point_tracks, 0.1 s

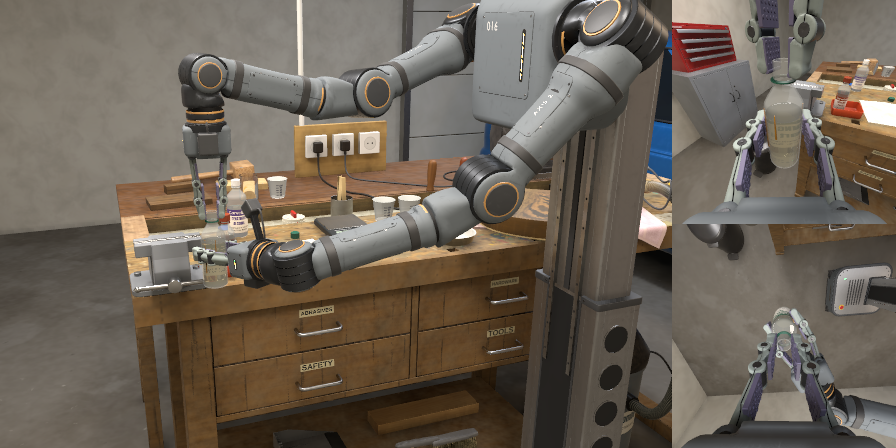R -219 -29 1132, 0 95 30, 97 -8 23, 18. L -218 48 1155, -70 -8 71, 71 -22 67, 42. Camera 571, 0 -96 -30
0: (205.8, 138.3, 1.096)
1: (199.1, 207.2, 1.128)
2: (221.2, 205.6, 1.136)
10: (253.6, 257.4, 1.069)
11: (227.0, 245.6, 1.175)
12: (197.9, 254.1, 1.134)

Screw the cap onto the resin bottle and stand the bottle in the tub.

0: (206.0, 138.1, 1.096)
1: (201.3, 206.8, 1.128)
2: (219.0, 205.6, 1.135)
10: (254.0, 257.1, 1.070)
11: (225.6, 245.9, 1.173)
12: (200.2, 253.3, 1.137)
